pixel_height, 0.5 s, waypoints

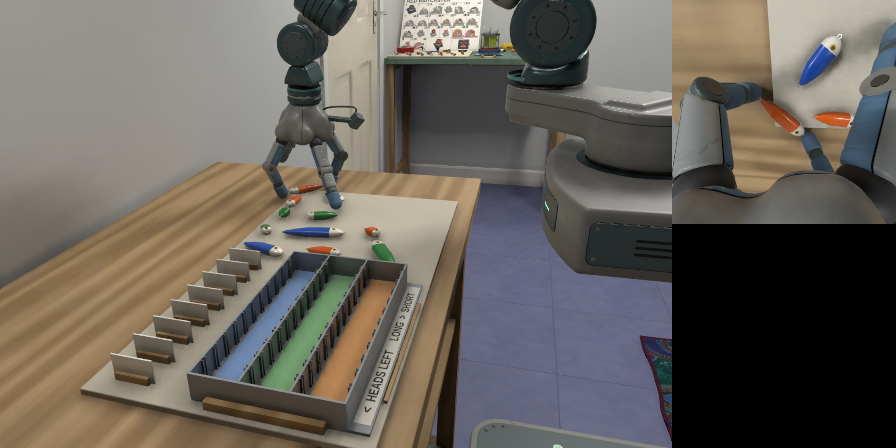R -68 347 1003, -4 100 7, -89 0 -45, 78, tips 0 -49 157, 123 0 139, 0 48 158, -123 0 139. Base. Camera 370, -1 39 92, 100 4 0

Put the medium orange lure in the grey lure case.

R306172046500500500498t500501500i499500501m500499500r501500501 B500500500
